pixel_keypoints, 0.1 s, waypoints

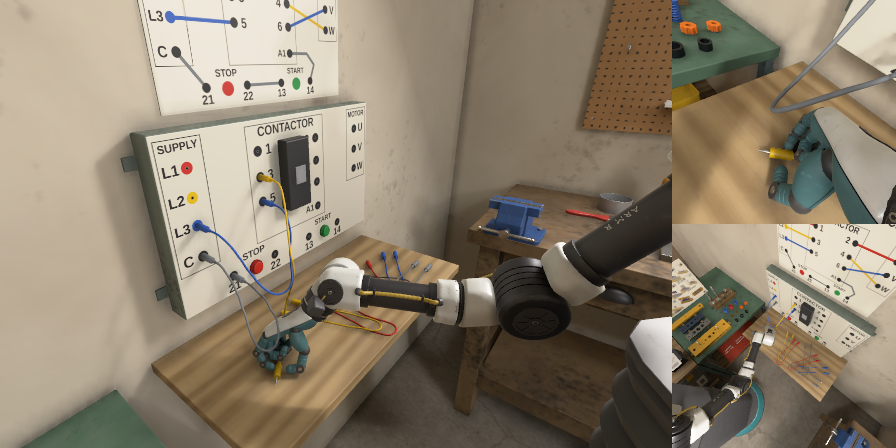R -108 290 706, -6 100 8, -98 -7 21, 11, tips 17 29 107, 17 66 108, 7 44 74, -10 40 66, -21 39 60. Base. Camera 549, -2 -91 -41

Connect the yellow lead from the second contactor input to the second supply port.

R447631500452722500437718500t500500500i499500500m500500500r500501499l501500499 B500500500
